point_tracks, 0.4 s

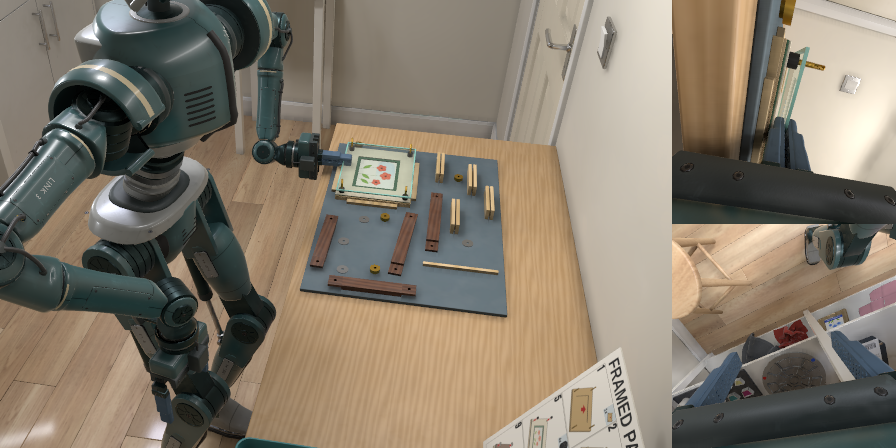R -261 286 1225, -4 79 61, 35 -56 75, 110. L 28 -161 1781, 99 11 -9, 3 -79 -62, 2. Base. Camera 1003, 4 -79 -61
0: (177.5, 340.4, 1.152)
1: (164.4, 417.2, 1.176)
2: (202.4, 361.8, 1.274)
10: (299.0, 154.3, 1.792)
11: (346.2, 155.1, 1.775)
12: (345.8, 162.6, 1.788)
base: (0.000, 0.000, 0.000)

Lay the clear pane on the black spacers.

0: (177.6, 340.4, 1.152)
1: (164.5, 417.2, 1.176)
2: (202.6, 361.8, 1.274)
10: (298.2, 152.7, 1.790)
11: (345.6, 151.0, 1.768)
12: (345.0, 163.6, 1.791)
